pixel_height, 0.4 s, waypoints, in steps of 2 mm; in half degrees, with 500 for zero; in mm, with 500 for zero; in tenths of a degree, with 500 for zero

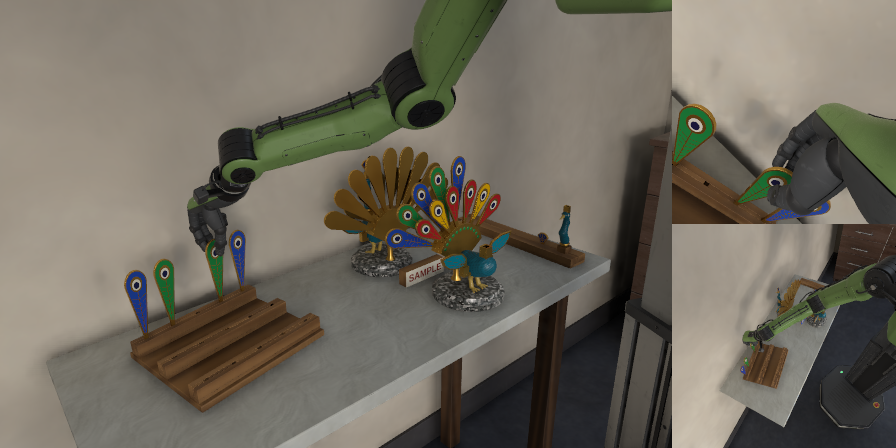R -247 381 891, -1 99 13, -73 -9 68, 17, tips 15 31 124, 23 63 126, 6 63 125, -10 40 66. Base. Camera 1317, -2 37 93, 100 6 0

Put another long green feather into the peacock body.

R213245467500500500490t500505500i500495500m500495500r500500500 B500500500
